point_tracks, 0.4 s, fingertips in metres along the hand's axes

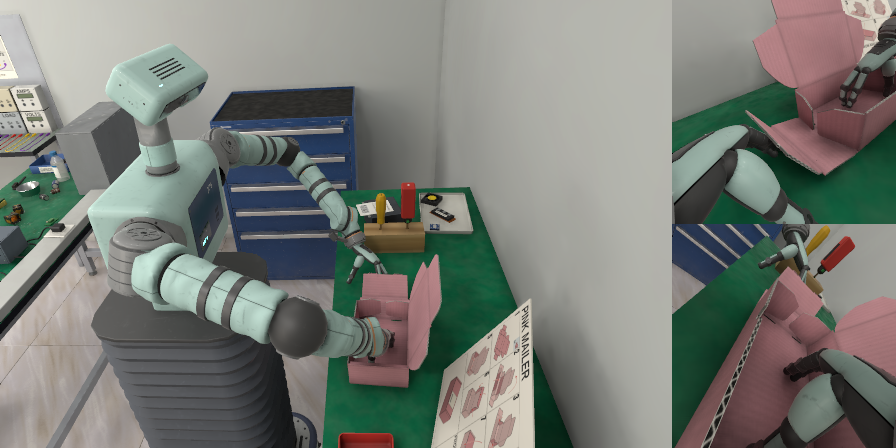R 107 325 1145, 8 82 56, 46 -53 71, 81, tips 13 -8 102, 18 88 105, 4 90 105. L 86 172 1349, -14 99 2, -94 -14 32, 81, tips 13 10 103, 18 -89 104, 4 -90 105. Base. Camera 1745, -6 -84 -55
0: (377.6, 321.7, 1.078)
1: (370.4, 372.2, 1.110)
2: (386.9, 341.9, 1.181)
3 thumb: (0.013, -0.008, 0.102)
4 index: (0.018, 0.088, 0.105)
5 middle: (0.004, 0.090, 0.105)
10: (370.8, 241.5, 1.346)
11: (348.2, 279.9, 1.365)
12: (381.9, 286.2, 1.333)
13 thumb: (0.013, 0.010, 0.103)
14 index: (0.018, -0.089, 0.104)
15 middle: (0.004, -0.090, 0.105)
base: (0.000, 0.000, 0.000)

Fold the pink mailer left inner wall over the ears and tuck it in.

0: (378.0, 324.2, 1.085)
1: (370.0, 374.8, 1.114)
2: (386.4, 345.1, 1.187)
3 thumb: (0.011, -0.006, 0.102)
5 middle: (0.002, 0.092, 0.106)
10: (370.1, 241.6, 1.318)
11: (347.8, 280.5, 1.343)
12: (382.0, 286.9, 1.312)
14 index: (0.019, -0.091, 0.103)
